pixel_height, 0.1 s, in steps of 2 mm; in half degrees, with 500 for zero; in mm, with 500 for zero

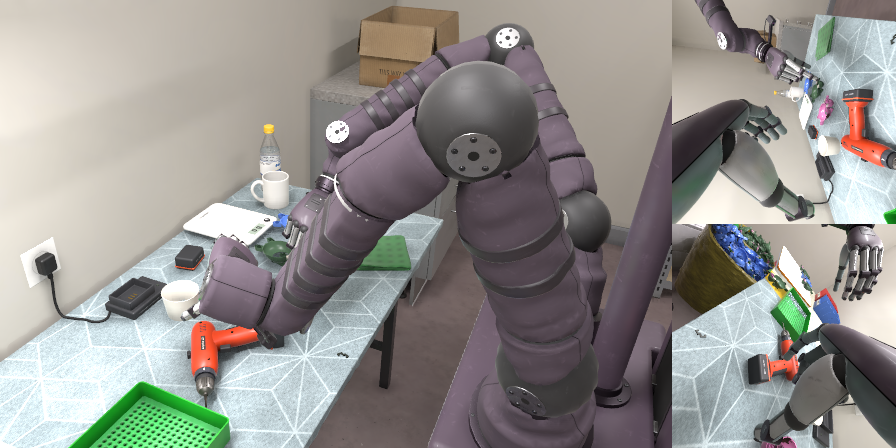R -51 669 1017, -27 96 3, -39 -8 -92, 64, tips 15 -13 140, 15 97 141, 6 35 80, -9 32 70, -22 32 63. L -195 561 759, -60 67 43, -41 19 -89, 95, tips 15 13 140, 21 -97 141, 4 -97 140, -12 -98 136, -27 -100 121. Camera 1505, 1 50 87, 100 -2 0

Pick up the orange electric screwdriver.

R292284401507457506499t500500501i500499500m500500500r500500501l500500500 L217304467513537528500t500499500m500500500r500500500
